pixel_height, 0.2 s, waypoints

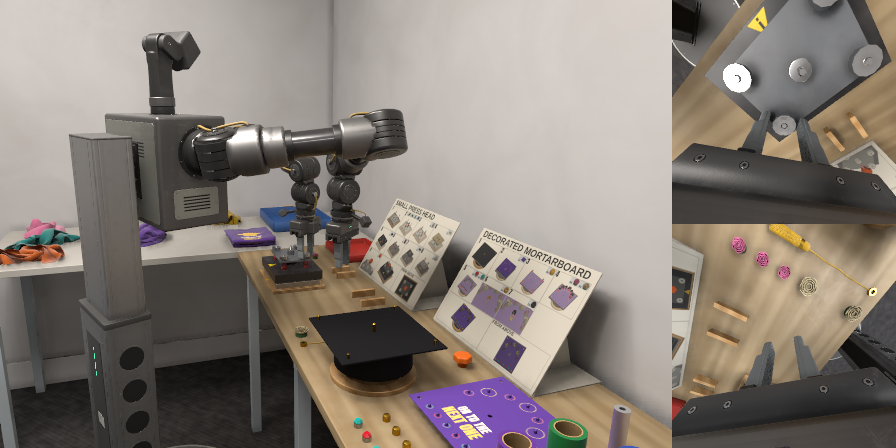R 22 445 1398, 0 100 0, -51 0 -86, 29. L -97 498 1657, 0 100 0, 58 0 81, 38. Base. Camera 611, 0 23 97, 100 -1 0

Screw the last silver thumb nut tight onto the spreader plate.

R341261166 L305252113500441500500 B500500500
